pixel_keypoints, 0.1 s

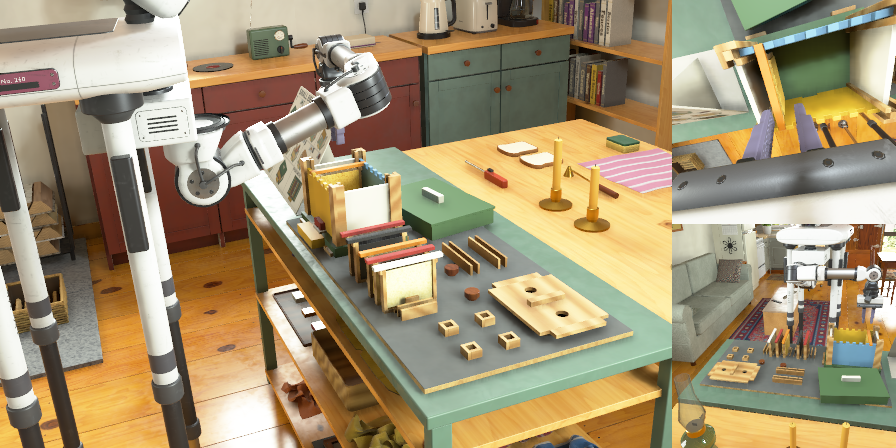R 4 -219 1944, 7 91 40, 33 36 -87, 26. Base. Camera 807, -7 -92 -39

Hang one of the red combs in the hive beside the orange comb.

R501297474502365476509373472 B500500500
